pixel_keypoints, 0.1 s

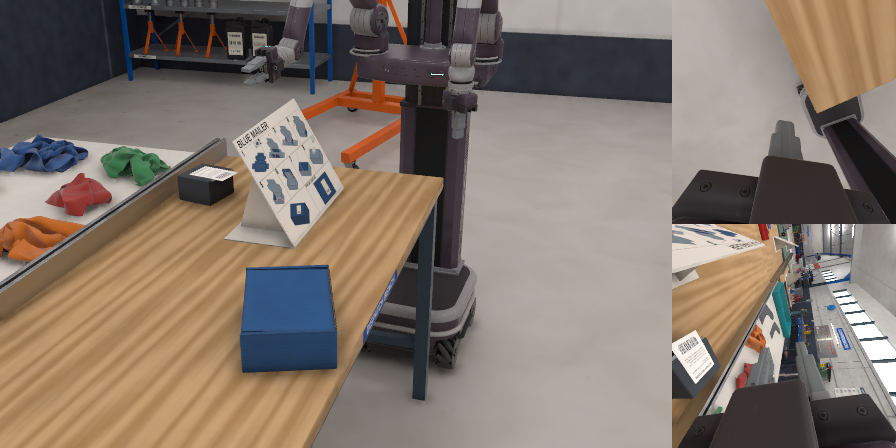R -244 -413 2115, -48 50 -72, -8 -85 -53, 30. L 350 -259 2171, 1 91 41, -56 -33 76, 0. Base. Camera 821, -1 -91 -41

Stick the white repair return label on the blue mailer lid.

R431282506409315505406291506 L622303500617362502623367499 B500500500
